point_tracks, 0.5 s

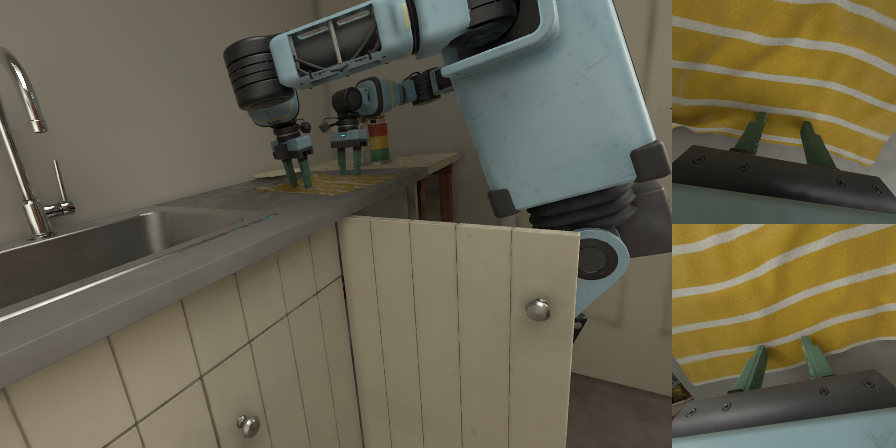R 43 -162 1079, 5 98 19, -72 -9 69, 48. L -96 -111 946, 21 91 35, 72 10 -69, 49. Base. Camera 1064, -12 -96 -26
0: (347.3, 130.4, 1.057)
1: (357.4, 170.4, 1.056)
2: (341.1, 170.6, 1.103)
10: (288.1, 137.7, 0.903)
11: (308.1, 182.3, 0.922)
12: (291.5, 181.8, 0.969)
base: (0.000, 0.000, 0.000)

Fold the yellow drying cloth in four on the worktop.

0: (347.4, 132.3, 1.058)
1: (357.6, 172.2, 1.057)
2: (341.2, 172.3, 1.104)
10: (288.3, 139.5, 0.904)
11: (308.3, 184.0, 0.923)
12: (291.7, 183.3, 0.970)
